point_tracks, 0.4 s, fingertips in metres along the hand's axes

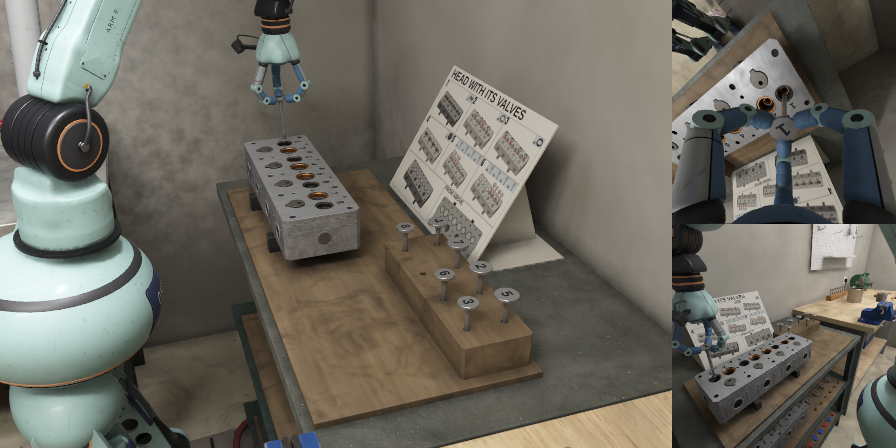R -117 -258 1534, 3 89 46, 75 -32 58, 23, tips 0 -21 131, 18 9 131, -16 9 131. Base. Camera 681, -4 -89 -45
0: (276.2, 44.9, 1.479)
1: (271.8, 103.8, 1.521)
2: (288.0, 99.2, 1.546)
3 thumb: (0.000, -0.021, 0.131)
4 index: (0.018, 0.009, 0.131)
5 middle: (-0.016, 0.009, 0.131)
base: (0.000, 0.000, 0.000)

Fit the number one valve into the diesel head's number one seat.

0: (277.5, 60.9, 1.495)
1: (275.9, 118.0, 1.541)
2: (286.4, 114.8, 1.558)
3 thumb: (0.000, -0.003, 0.119)
4 index: (-0.004, -0.006, 0.112)
5 middle: (0.004, -0.003, 0.115)
